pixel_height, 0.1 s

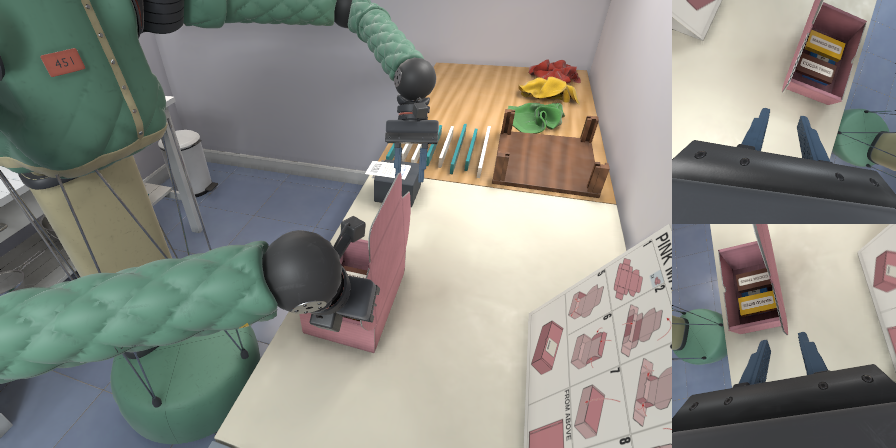R -6 495 440, 24 84 48, 93 -6 -36, 40. L 133 505 822, -9 86 -50, -98 3 22, 40. Base. Camera 699, -4 61 79, 100 6 0

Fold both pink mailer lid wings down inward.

R351308202 L410181200494516496499 B500500501
